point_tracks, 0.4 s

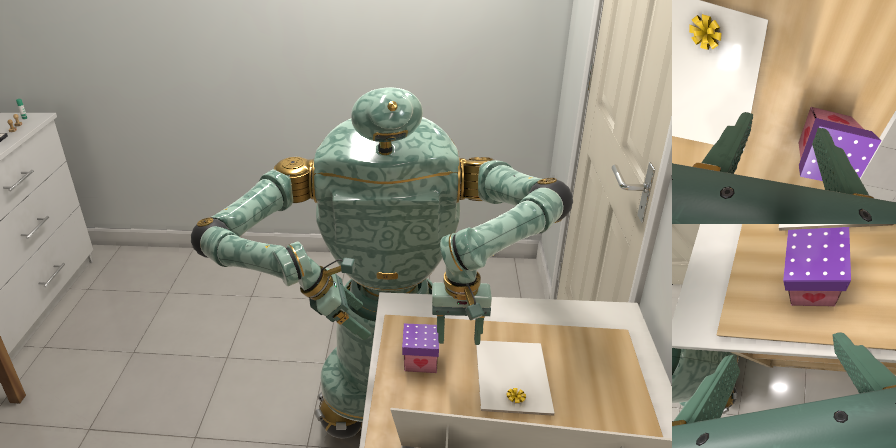R 52 205 1394, 67 60 44, 12 49 -86, 93. L 250 229 1303, 6 85 52, -99 -1 13, 61. Base. Camera 1005, -5 -85 -52
0: (321.3, 286.9, 1.341)
1: (355.1, 301.8, 1.443)
2: (363.3, 334.1, 1.345)
10: (460.6, 288.5, 1.241)
11: (438.1, 335.2, 1.308)
12: (478.5, 336.4, 1.298)
base: (0.000, 0.000, 0.000)

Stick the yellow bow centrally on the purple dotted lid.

0: (312.4, 247.9, 1.353)
1: (313.6, 272.5, 1.471)
2: (348.0, 292.7, 1.398)
10: (511.5, 310.6, 1.199)
11: (486.1, 357.7, 1.267)
12: (528.3, 358.7, 1.256)
